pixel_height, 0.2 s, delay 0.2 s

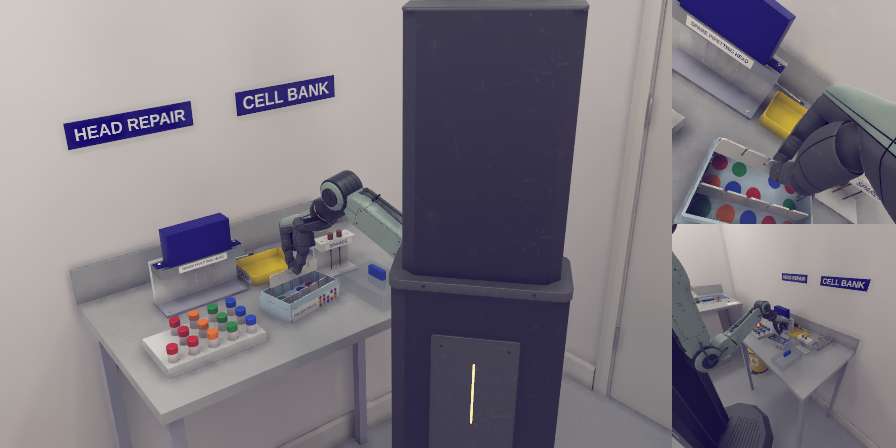R -120 729 1446, -11 99 3, -59 -9 80, 0, tips 20 48 149, 22 64 150, 8 54 76, -14 52 68. Base. Camera 821, -1 40 92, 100 4 0

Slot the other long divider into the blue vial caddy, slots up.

R294269080500500499500t502512496i502488496m500500500r500500500 B500500500
